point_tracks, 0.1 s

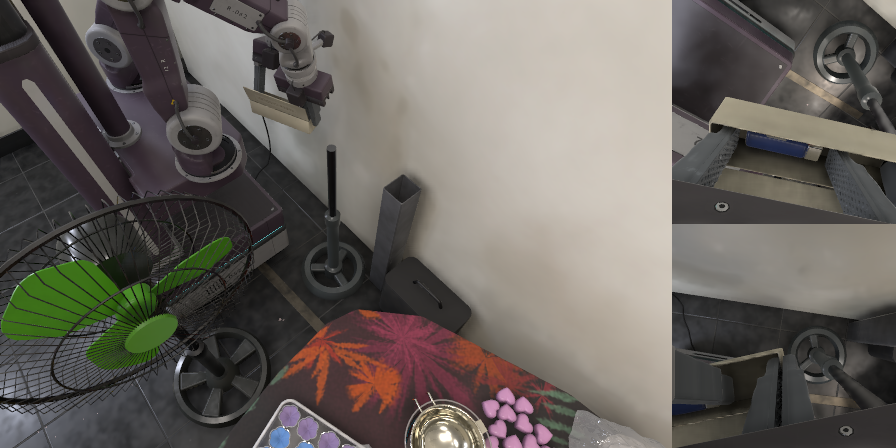R -52 -245 932, 11 36 93, 88 39 -26, 2. L -144 -281 961, -16 77 62, 88 40 -26, 82. Camera 869, 0 -55 -84
0: (303.2, 82.0, 0.821)
1: (308.7, 115.8, 0.935)
2: (316.9, 118.8, 0.929)
10: (278.5, 54.1, 0.887)
11: (292.9, 112.5, 0.948)
12: (257.2, 98.8, 0.975)

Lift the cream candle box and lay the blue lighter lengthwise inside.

0: (303.2, 81.9, 0.821)
1: (309.0, 115.8, 0.935)
2: (316.6, 118.7, 0.929)
10: (278.7, 53.7, 0.887)
11: (293.2, 112.1, 0.948)
12: (257.4, 98.5, 0.975)
